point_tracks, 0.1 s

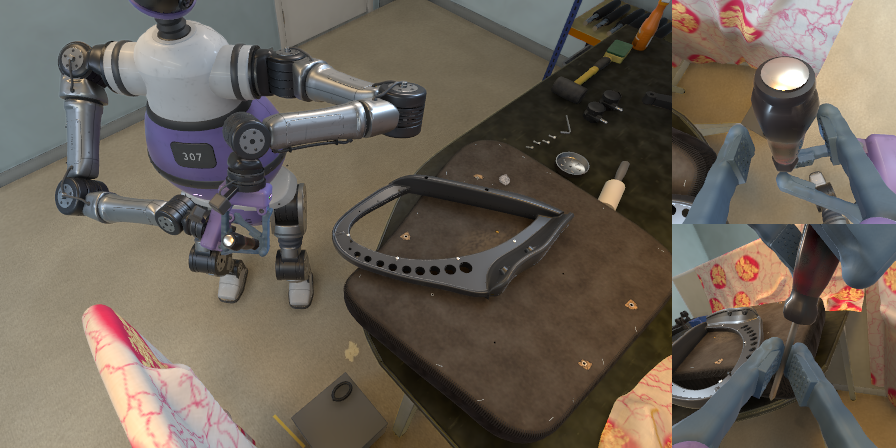R -156 43 896, 92 30 -25, -32 95 -2, 3. L -171 38 820, -10 89 44, -99 -13 4, 55. Camera 983, -3 -59 -81
0: (210.3, 226.1, 0.927)
1: (261.2, 238.3, 0.897)
2: (257.6, 248.9, 0.896)
10: (245.0, 184.1, 0.768)
11: (225.1, 240.8, 0.822)
12: (264.0, 245.9, 0.819)

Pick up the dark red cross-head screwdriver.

0: (208.2, 231.0, 0.926)
1: (259.1, 244.3, 0.897)
2: (255.4, 253.3, 0.893)
10: (240.3, 188.1, 0.756)
11: (224.9, 242.4, 0.822)
12: (264.2, 244.9, 0.822)
